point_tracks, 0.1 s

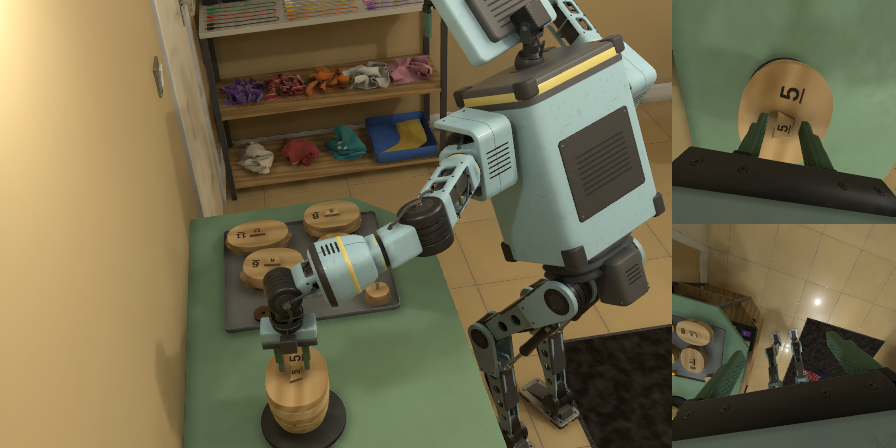R 307 -562 2207, 8 79 61, 79 -42 44, 110. L -87 293 1627, 8 79 61, 100 -9 -2, 42. Base. Camera 1395, -8 -79 -61
0: (443.3, -15.9, 2.134)
1: (426.0, 32.4, 2.179)
2: (459.4, 18.3, 2.236)
10: (286.6, 322.2, 1.553)
11: (308.1, 361.5, 1.627)
12: (278.5, 363.9, 1.628)
base: (0.000, 0.000, 0.000)

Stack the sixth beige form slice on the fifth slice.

0: (443.4, -16.0, 2.134)
1: (426.1, 32.3, 2.179)
2: (459.5, 18.2, 2.236)
10: (283.1, 304.5, 1.579)
11: (304.3, 343.1, 1.654)
12: (275.2, 347.1, 1.651)
